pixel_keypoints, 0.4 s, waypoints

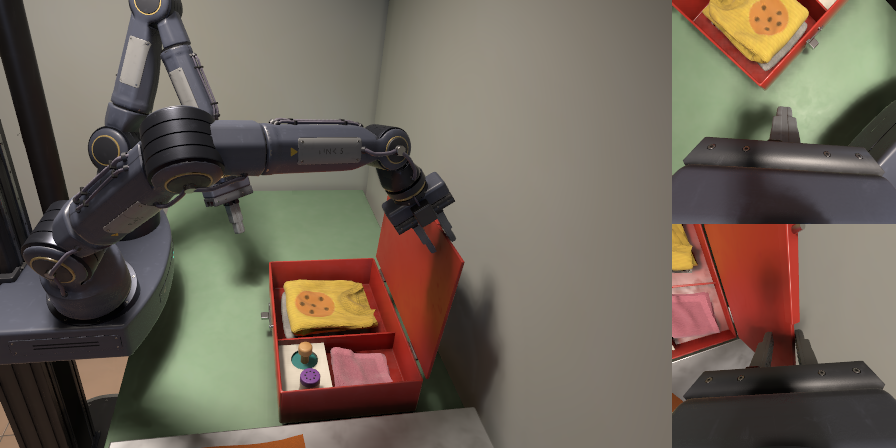R 191 29 880, 52 68 52, 84 -52 -15, 30. L -239 10 1180, 23 94 24, -67 34 -66, 0. Base. Camera 815, 7 -86 -51

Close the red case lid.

R560452493579531494600512494 L389434500
